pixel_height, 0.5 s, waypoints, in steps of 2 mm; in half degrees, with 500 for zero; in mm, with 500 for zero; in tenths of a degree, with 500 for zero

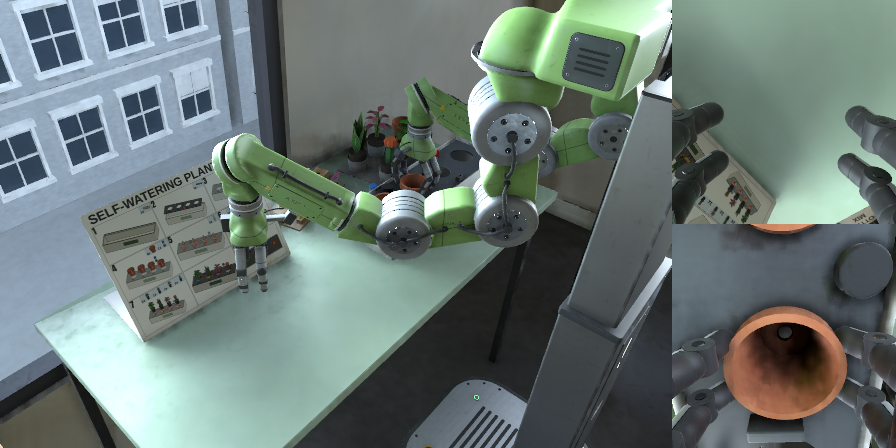R 211 837 1266, 1 100 1, -73 0 68, 61, tips 19 -38 146, 18 39 146, -18 40 146, -18 -38 146. L -164 745 817, 0 100 0, 11 0 -99, 78, tips 18 47 146, 18 -47 147, -18 -47 147, -18 47 147. Base. Camera 1744, 0 61 79, 100 0 0

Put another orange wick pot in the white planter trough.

R413183452500500500510t500494500i500506500m500505500r500494500 L253268500500500500499i500500500m500500500r500500500 B500500500
